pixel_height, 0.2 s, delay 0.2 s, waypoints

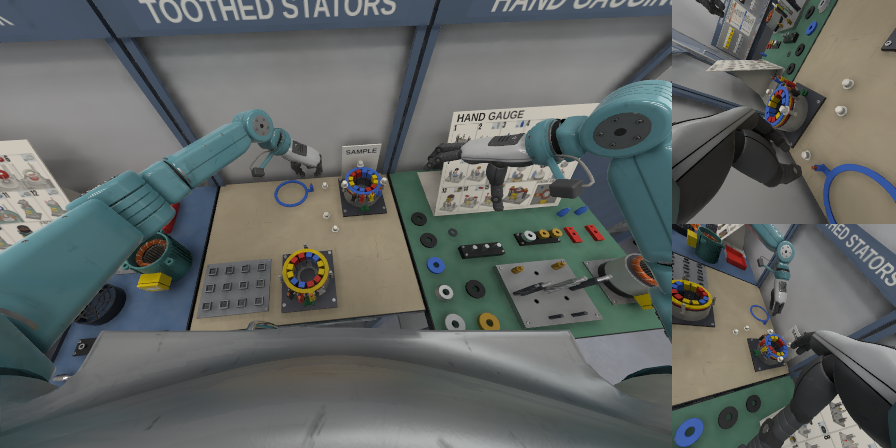R 254 356 300, 0 100 0, -71 0 70, 96, tips 15 -30 112, 21 123 113, 4 124 114. L -81 505 482, -2 96 30, -100 -1 -3, 13, tips 15 -27 125, 15 -67 126, 7 -43 74. Base. Camera 611, 0 86 51, 100 0 0

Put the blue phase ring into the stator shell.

R459186255t500500500m500500500 L310178061505483500499t499500500i500500500m500500500 B499500500
